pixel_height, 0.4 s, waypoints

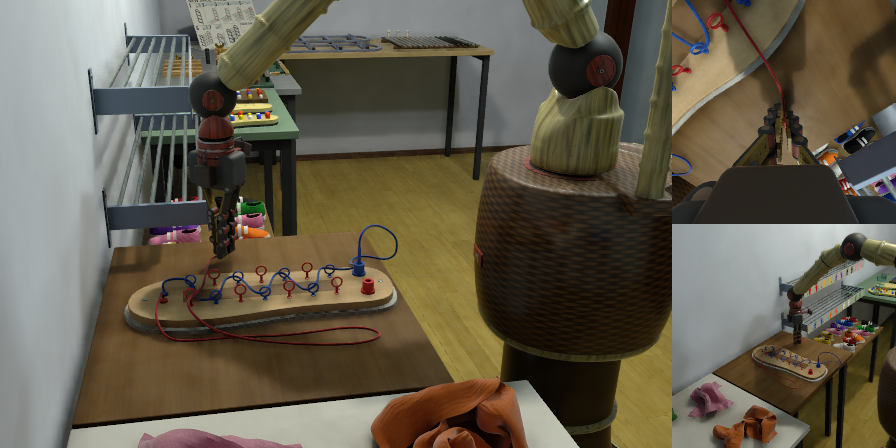R -206 520 1202, 1 100 0, -90 0 43, 3. Camera 556, 0 37 93, 100 -1 0

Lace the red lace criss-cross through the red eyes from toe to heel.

R219240048500551500497
